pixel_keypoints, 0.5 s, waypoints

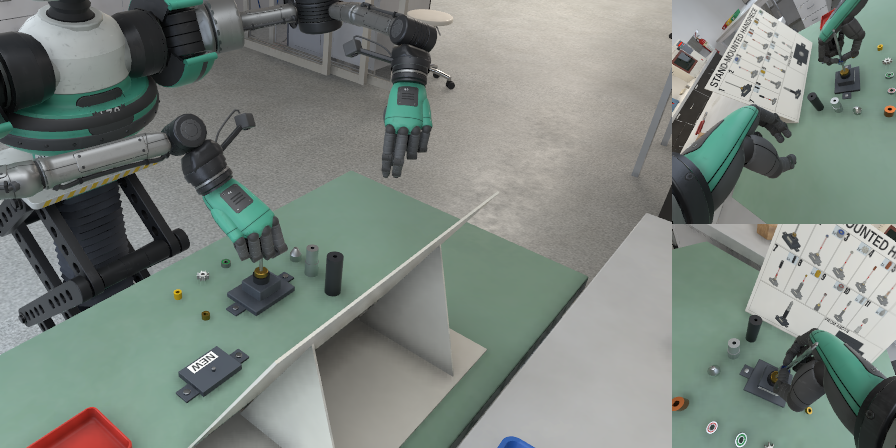R -116 46 960, 8 72 69, 76 40 -50, 0, tips 19 36 103, 19 58 105, 6 44 71, -9 40 64, -21 39 57. L 96 -103 1043, -6 84 54, 8 -54 84, 27, tips 15 -26 124, 24 -68 126, 7 -67 125, -10 -40 66, -22 -39 60. Base. Camera 656, 6 -83 -55

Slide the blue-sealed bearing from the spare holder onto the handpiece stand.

R414497528420571527431581525t498499502i499502502m500500500r500500500l500500500 L564313500555401502555422498t500500500i500500500m500500500r500500500l500500500 B500500500
